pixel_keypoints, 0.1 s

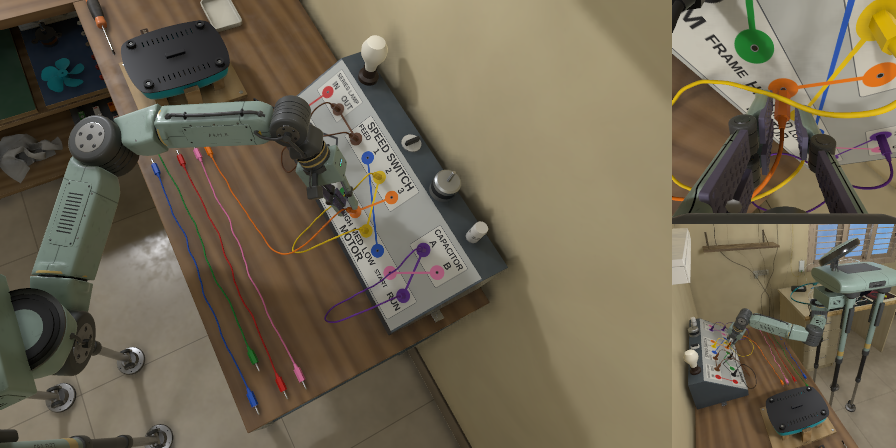R 22 -46 998, 42 56 71, 90 -14 -42, 18. Base. Camera 1008, 10 -39 -91

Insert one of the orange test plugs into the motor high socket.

R485414498500469499516465499 B500500500
